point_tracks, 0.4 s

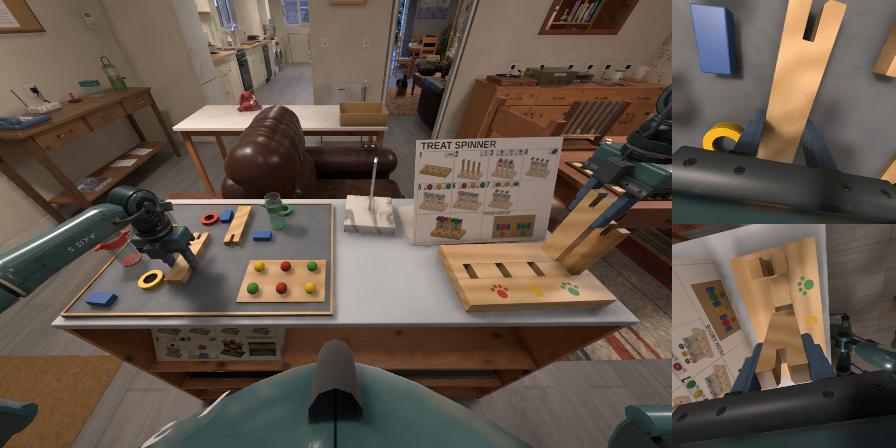R 507 -22 449, 0 74 67, 4 67 -74, 44. L -408 107 600, 2 72 69, 100 -2 0, 43. Base. Camera 1347, 0 -74 -67
0: (644.1, 155.5, 0.368)
1: (575.0, 202.3, 0.472)
2: (603.0, 222.6, 0.425)
10: (157.4, 231.7, 0.517)
11: (194.5, 262.6, 0.600)
12: (170.8, 263.1, 0.600)
base: (0.000, 0.000, 0.000)

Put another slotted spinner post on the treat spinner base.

0: (624.8, 175.4, 0.392)
1: (564.9, 217.3, 0.492)
2: (586.0, 234.7, 0.453)
10: (157.2, 231.6, 0.517)
11: (192.5, 262.6, 0.600)
12: (172.6, 263.1, 0.600)
